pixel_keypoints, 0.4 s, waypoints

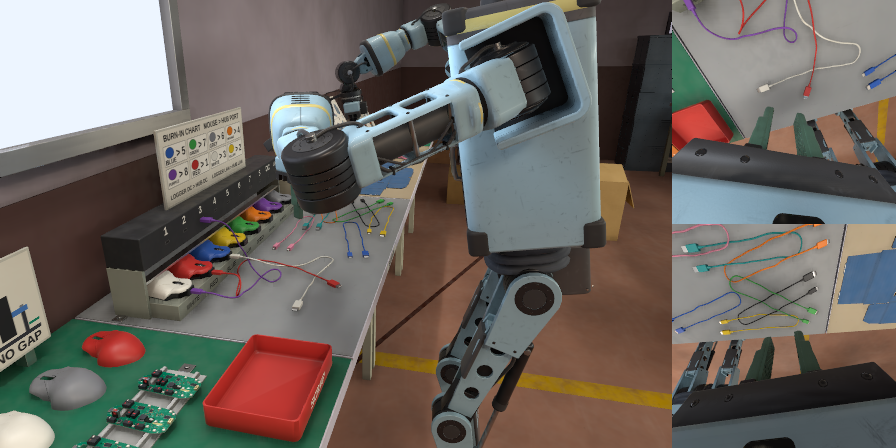R 70 -275 1555, 17 93 33, 9 -34 93, 30. L -64 -29 1015, 2 94 34, 73 -24 64, 30. Base. Camera 526, -1 -94 -35

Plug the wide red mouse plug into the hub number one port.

R515316500 L472396496485475493466483494 B500500500
